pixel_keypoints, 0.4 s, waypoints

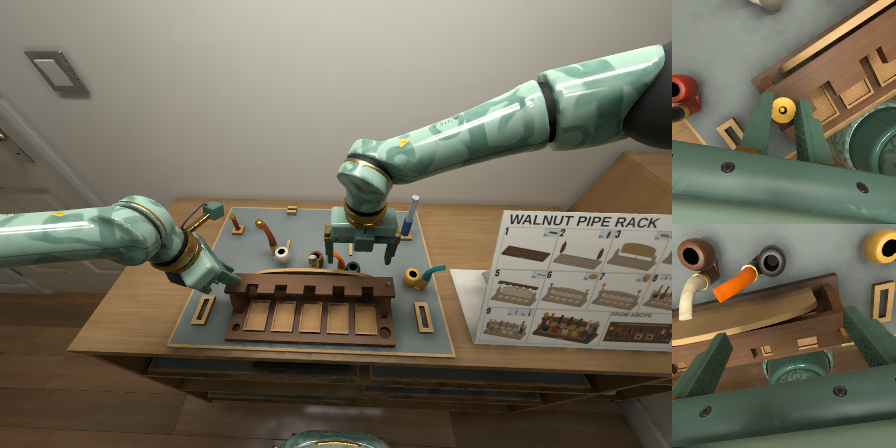R 47 68 503, 0 68 73, 100 2 -2, 105. L -215 105 502, 25 46 85, 68 54 -49, 21. Base. Camera 579, 0 -68 -73

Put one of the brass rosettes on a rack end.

R527486500 L352550522399587522393573512 B500500500
